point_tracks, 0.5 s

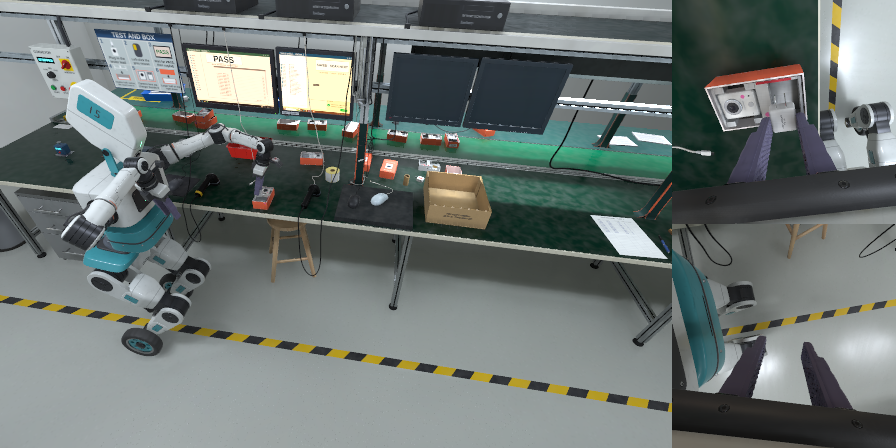R -667 -42 1397, 11 61 78, 89 29 -35, 48. L -393 -170 1738, -27 72 64, -13 63 -76, 33. Base. Camera 1838, 3 -77 -64
0: (155.5, 192.4, 1.303)
1: (164.7, 210.2, 1.409)
2: (176.8, 214.9, 1.385)
10: (260.2, 169.9, 1.661)
11: (255.6, 192.3, 1.717)
12: (258.7, 186.5, 1.758)
base: (0.000, 0.000, 0.000)

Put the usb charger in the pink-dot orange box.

10: (260.9, 174.7, 1.675)
11: (256.6, 196.2, 1.736)
12: (259.1, 191.3, 1.769)
